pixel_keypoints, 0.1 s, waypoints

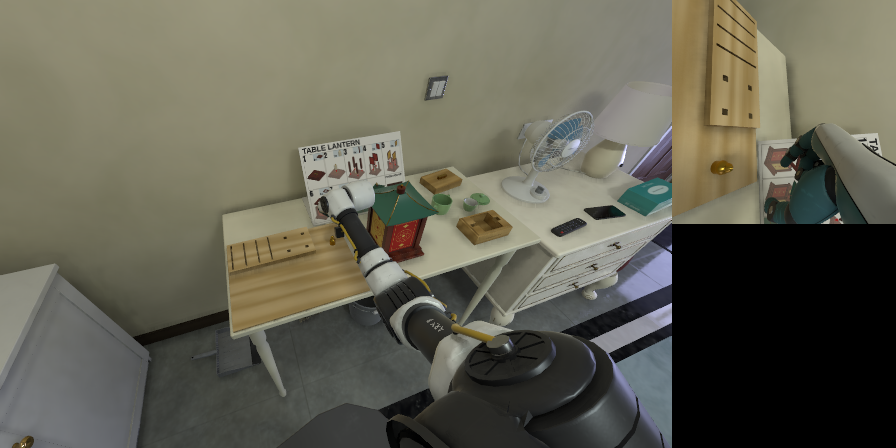R -2 -25 913, 21 33 92, -91 -29 31, 24, tips 15 19 124, 15 74 125, 6 43 74, -10 40 66, -22 39 60. Base. Head -34 43. Camera 752, 0 -73 -69

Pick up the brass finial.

R486492558502513550488507552t500500500i500501500m500500499r500500499l500499499 B500500500 E503500
